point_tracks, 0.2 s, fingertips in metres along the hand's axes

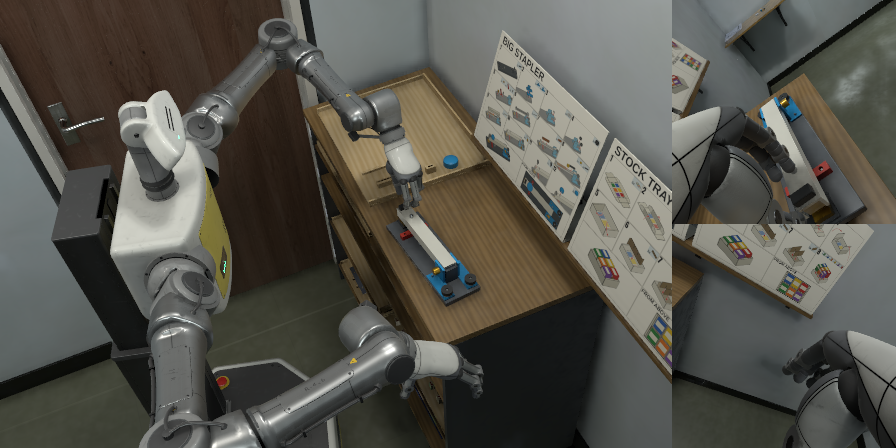R 182 287 1322, 13 68 72, 99 -15 -4, 104, tips 9 -10 133, 25 112 135, 7 113 135, -11 113 131. L 170 -68 1856, 14 69 71, -43 -60 67, 39, tips 14 -23 134, 25 -78 136, 7 -78 136, -11 -44 71. Base. Camera 1428, -13 -68 -72
0: (435.1, 346.1, 1.235)
1: (402.9, 388.4, 1.324)
2: (471.8, 378.7, 1.319)
3 thumb: (0.009, -0.010, 0.133)
4 index: (0.025, 0.112, 0.135)
5 middle: (0.007, 0.113, 0.135)
6 ring: (-0.011, 0.113, 0.131)
10: (399.3, 159.7, 1.771)
11: (397.3, 189.0, 1.875)
12: (408.8, 202.6, 1.836)
13 thumb: (0.014, -0.023, 0.134)
14 index: (0.025, -0.078, 0.136)
15 middle: (0.007, -0.078, 0.136)
16 ring: (-0.011, -0.044, 0.071)
base: (0.000, 0.000, 0.000)

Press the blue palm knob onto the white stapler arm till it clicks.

0: (434.9, 346.2, 1.235)
1: (402.7, 388.5, 1.324)
2: (471.6, 378.8, 1.319)
10: (402.9, 150.8, 1.775)
11: (399.6, 181.1, 1.879)
12: (413.7, 193.2, 1.841)
15 middle: (0.007, -0.079, 0.136)
